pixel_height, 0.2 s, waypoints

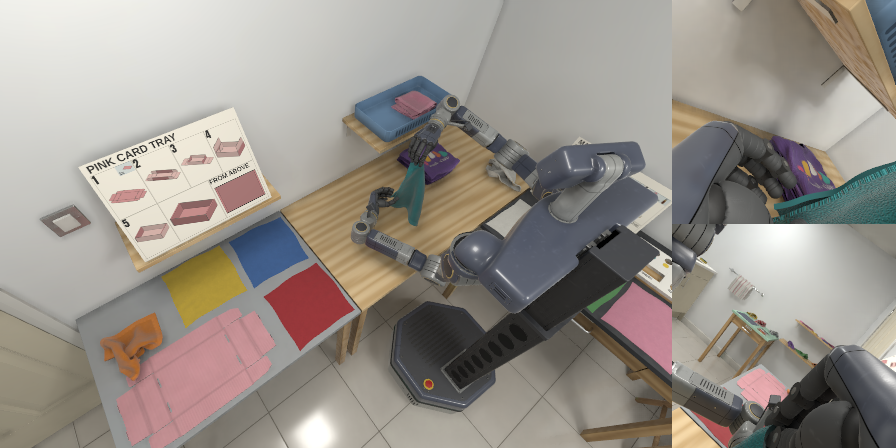R 320 854 884, -32 82 -48, -46 -57 -68, 0, tips 13 39 126, 21 50 125, 4 50 126, -13 47 122, -28 49 109. L 254 1038 887, 91 10 41, 41 0 -91, 25, tips 15 -27 124, 21 -67 125, 4 -67 125, -13 -67 122, -28 -69 109. Base. Camera 1225, 2 81 58, 100 -2 0

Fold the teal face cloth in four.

R419162372t504523492i499488495m501494497r500500500l500500500 L392194187500500500493t500496500i500504500m500504500r500504500l500504500 B500500500
